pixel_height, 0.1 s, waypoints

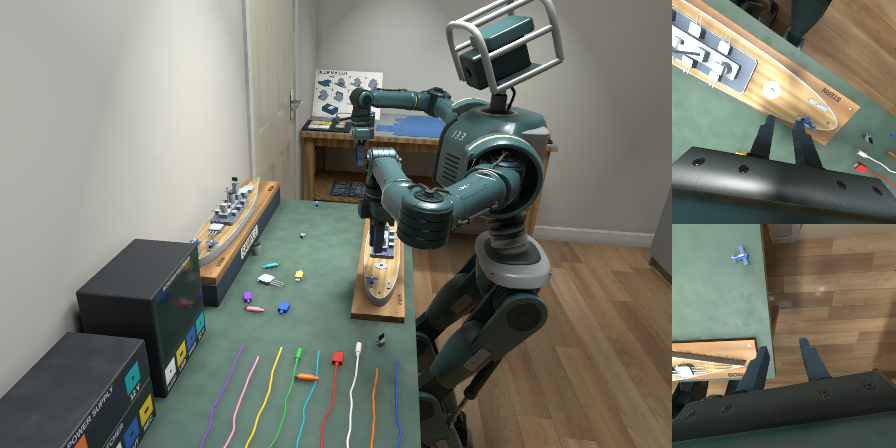R 95 506 1630, 1 100 0, -6 0 100, 42. L 111 535 1051, 0 100 1, 19 1 -98, 26. Base. Camera 655, 1 42 91, 100 -3 0

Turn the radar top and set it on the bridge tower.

R359159148501501501500 L375260105499481501500 B500499500
